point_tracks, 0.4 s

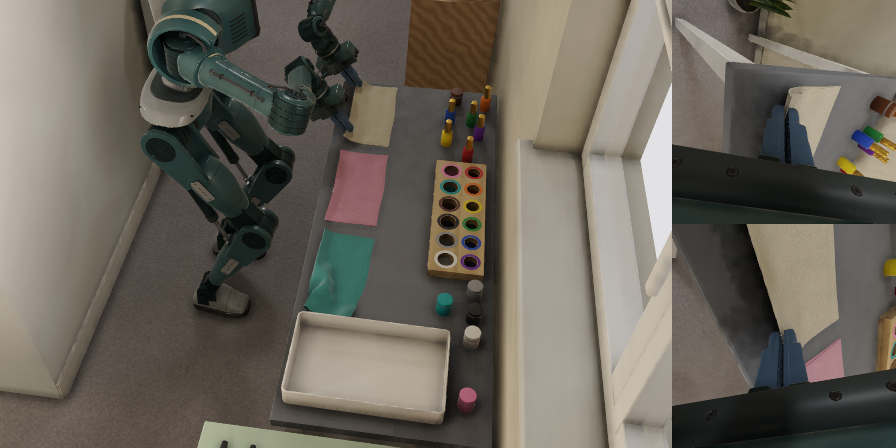R 30 -255 2066, 58 61 54, 80 -29 -53, 2. L 59 -396 2195, 58 60 55, 80 -30 -52, 2. Base. Camera 1399, 0 -67 -75
0: (319.6, 95.1, 2.001)
1: (343.1, 128.3, 2.072)
2: (349.9, 125.2, 2.060)
10: (330.9, 51.5, 2.129)
11: (359.1, 80.5, 2.189)
12: (352.6, 83.7, 2.201)
base: (0.000, 0.000, 0.000)

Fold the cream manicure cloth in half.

0: (319.5, 95.1, 2.002)
1: (340.0, 129.6, 2.077)
2: (352.9, 123.9, 2.055)
10: (330.7, 51.8, 2.130)
11: (362.0, 79.3, 2.185)
12: (349.7, 85.2, 2.207)
